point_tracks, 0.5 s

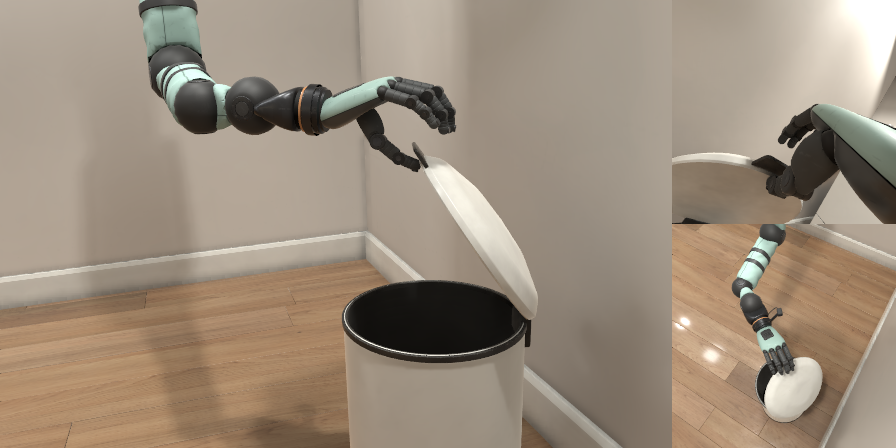R 117 -102 749, 74 67 -4, 60 -69 -39, 50, tips 15 15 125, 23 78 125, 5 82 125, -14 78 122, -35 79 109. Base. Camera 688, -5 -96 -27
0: (356.8, 80.0, 0.753)
1: (409.4, 162.4, 0.762)
2: (445.9, 121.3, 0.735)
3: (0.015, 0.015, 0.125)
4: (0.023, 0.078, 0.125)
5: (0.005, 0.082, 0.125)
6: (-0.014, 0.078, 0.122)
7: (-0.035, 0.079, 0.109)
base: (0.000, 0.000, 0.000)

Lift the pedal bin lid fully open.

0: (439.0, 63.1, 0.725)
1: (496.0, 142.9, 0.745)
2: (527.5, 108.4, 0.730)
3: (0.015, 0.021, 0.124)
4: (0.023, 0.070, 0.124)
5: (0.005, 0.074, 0.125)
6: (-0.012, 0.070, 0.122)
7: (-0.033, 0.071, 0.109)
